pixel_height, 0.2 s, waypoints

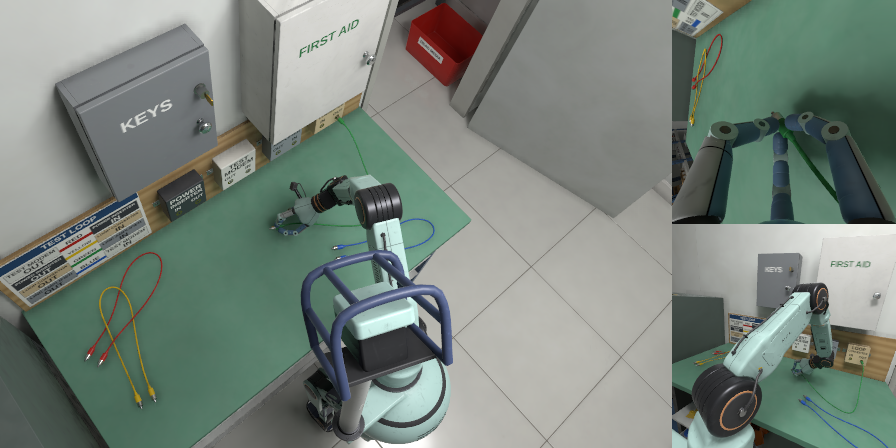R 35 1634 809, -72 66 -20, 64 75 18, 11, tips 0 -15 143, 13 3 145, -13 2 145. Base. Camera 1677, 12 89 45, 99 -13 0

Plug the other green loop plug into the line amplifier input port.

R280224047500502500489t500500500i491500496m510500496 B500500500
